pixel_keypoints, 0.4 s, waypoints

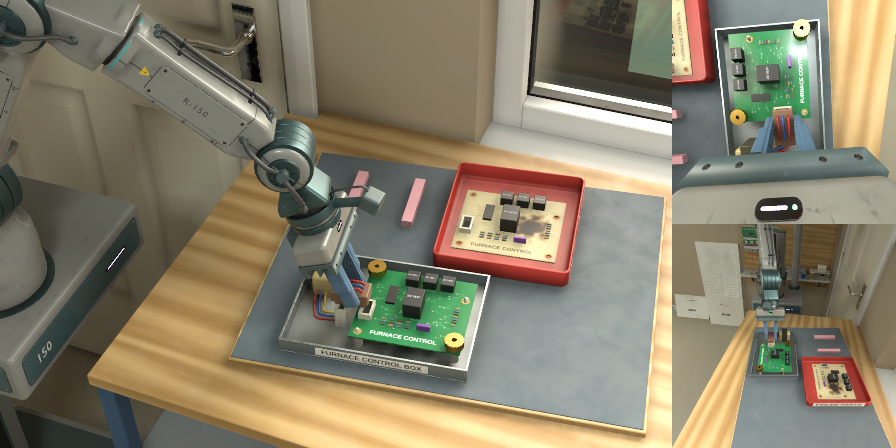R 22 85 1466, 37 75 55, -25 65 -71, 27. Base. Camera 1122, -5 -74 -67

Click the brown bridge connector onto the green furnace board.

R483505507519599500516614513 B500500500
